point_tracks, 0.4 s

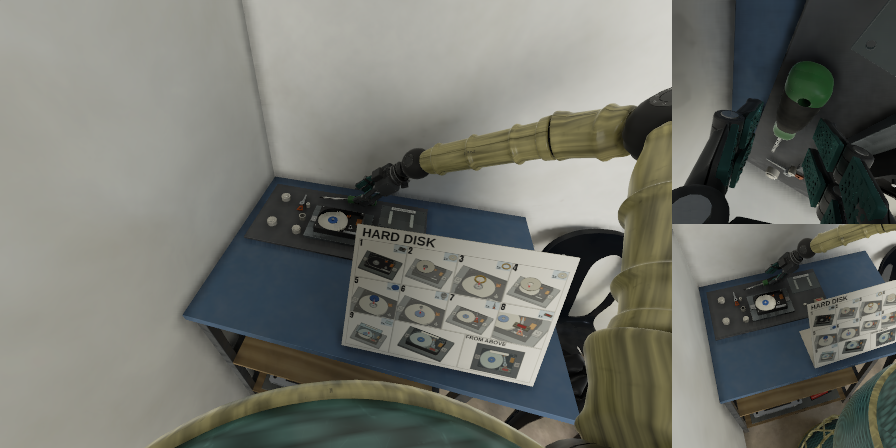R 91 -103 995, -60 29 75, -17 86 -47, 49. Base. Head -8 46. Camera 699, 0 -70 -72
0: (387.5, 178.6, 0.906)
1: (363.0, 184.7, 1.012)
2: (360.4, 201.2, 0.979)
base: (0.000, 0.000, 0.000)
head: (-0.134, 0.800)

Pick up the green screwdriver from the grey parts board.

0: (387.1, 181.0, 0.912)
1: (362.7, 186.8, 1.017)
2: (360.2, 203.3, 0.985)
